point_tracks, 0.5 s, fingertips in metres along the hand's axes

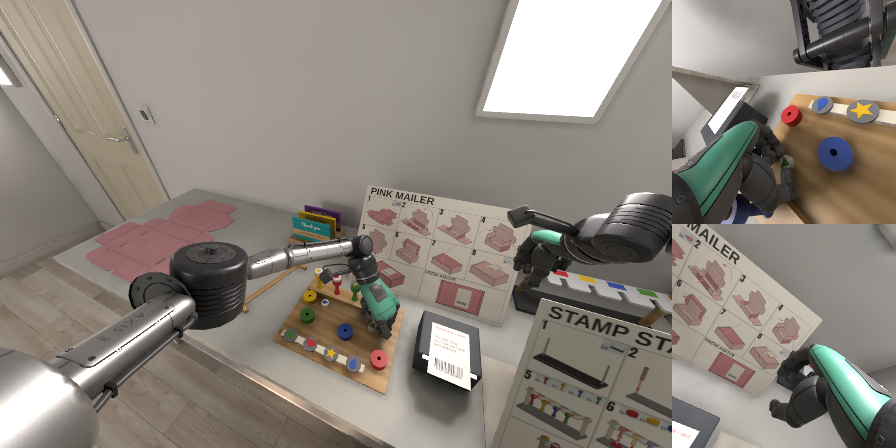R 379 103 460, 0 81 59, 45 -53 72, 35, tips 15 22 124, 24 72 125, 6 72 125, -10 40 66, -22 39 60. L 99 268 594, 2 82 58, -55 -47 69, 9, tips 17 -29 106, 18 -61 108, 7 -44 74, -10 -40 65, -21 -39 59. Base. Head 9 31. Camera 570, -1 -81 -58
0: (558.4, 226.3, 0.389)
1: (526.3, 284.0, 0.440)
2: (522.2, 265.1, 0.480)
3 thumb: (0.015, 0.022, 0.124)
4 index: (0.024, 0.072, 0.125)
5 middle: (0.006, 0.072, 0.125)
6 ring: (-0.010, 0.040, 0.066)
7 little: (-0.022, 0.039, 0.060)
10: (377.3, 297.5, 0.525)
11: (369.5, 322.4, 0.604)
12: (376.9, 331.1, 0.584)
13 thumb: (0.017, -0.029, 0.106)
14 index: (0.018, -0.061, 0.108)
15 middle: (0.007, -0.044, 0.074)
16 ring: (-0.010, -0.040, 0.065)
17 little: (-0.021, -0.039, 0.059)
base: (0.000, 0.000, 0.000)
head: (0.150, 0.550)

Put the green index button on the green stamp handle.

0: (558.1, 226.2, 0.390)
1: (526.1, 283.9, 0.441)
2: (522.0, 265.0, 0.481)
4 index: (0.024, 0.072, 0.126)
7 little: (-0.021, 0.039, 0.060)
10: (377.3, 298.3, 0.527)
11: (370.3, 324.2, 0.603)
12: (375.4, 330.2, 0.589)
13 thumb: (0.018, -0.032, 0.105)
14 index: (0.019, -0.057, 0.106)
15 middle: (0.007, -0.044, 0.069)
16 ring: (-0.010, -0.041, 0.060)
17 little: (-0.021, -0.040, 0.054)
head: (0.148, 0.550)
